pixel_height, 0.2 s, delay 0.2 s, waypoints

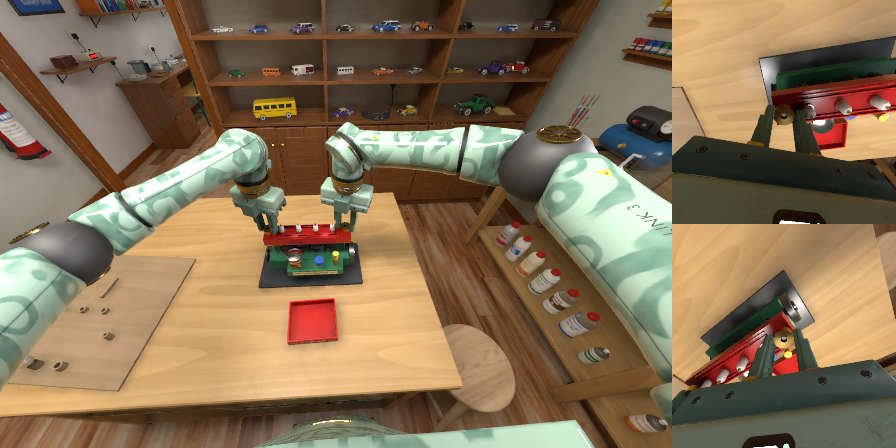R 25 418 404, 0 100 -1, 94 0 -33, 27. L -175 419 395, 0 100 0, 95 0 -32, 27. Base. Camera 591, 0 72 70, 100 0 0

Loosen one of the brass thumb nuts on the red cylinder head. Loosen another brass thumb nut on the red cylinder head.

R344223173500396501473 L267226171500396500474 B500500500
